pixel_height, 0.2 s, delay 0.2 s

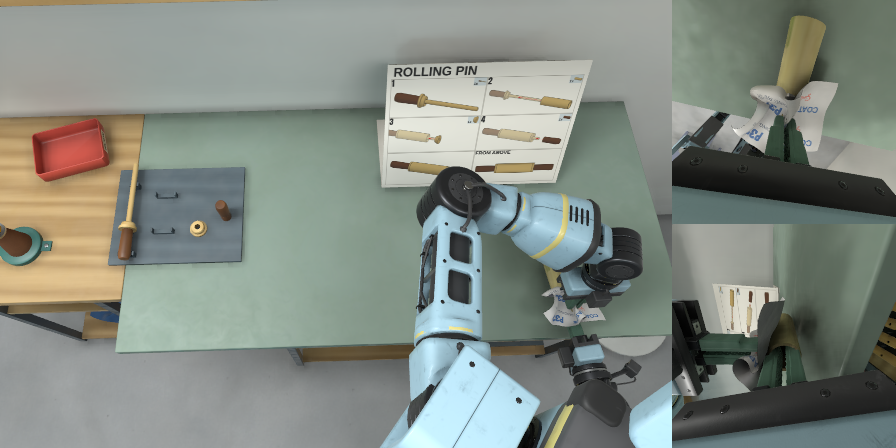R 493 1057 225, -8 18 98, 27 95 -15, 7. L 492 1025 234, 3 98 -18, 100 -1 8, 3. Base. Camera 1097, 0 93 37, 100 0 0

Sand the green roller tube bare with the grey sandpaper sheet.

R568308042499502507515 L562273055498500501503 B500500500
